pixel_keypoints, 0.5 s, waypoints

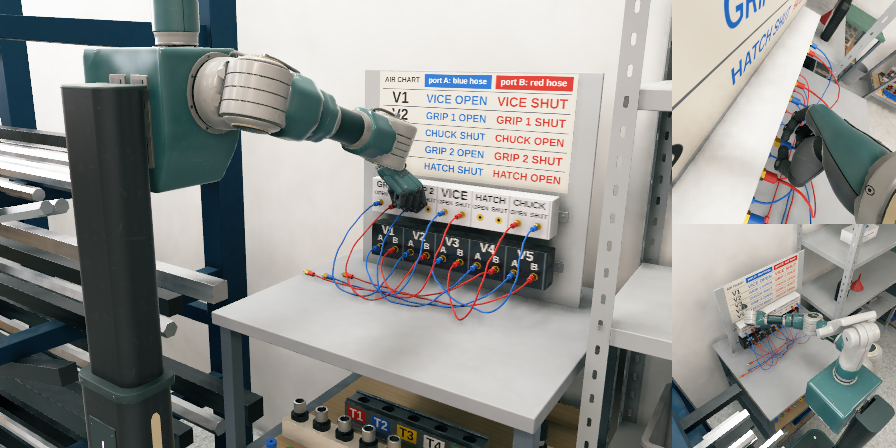R 179 -28 1579, 5 86 51, 78 29 -56, 0, tips 17 35 106, 20 56 108, 7 45 62, -10 43 56, -22 42 51. Base. Camera 562, 0 -97 -26

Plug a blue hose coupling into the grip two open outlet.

R572415505569479503573481506t505523486i503478484m500500500r500500500l500500500 B500500500
